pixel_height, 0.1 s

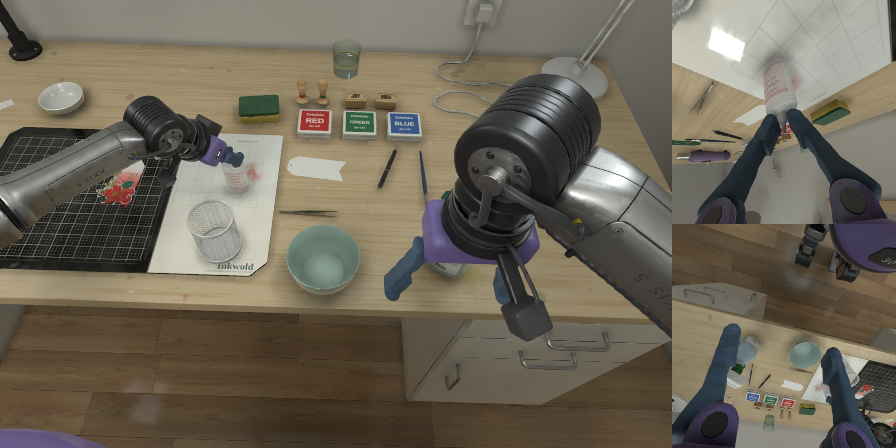R 126 412 197, 0 100 0, -100 0 3, 100. L -190 634 574, 31 82 48, -84 0 55, 11. Camera 740, 2 83 55, 100 -2 0

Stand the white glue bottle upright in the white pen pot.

L228150124500500500489
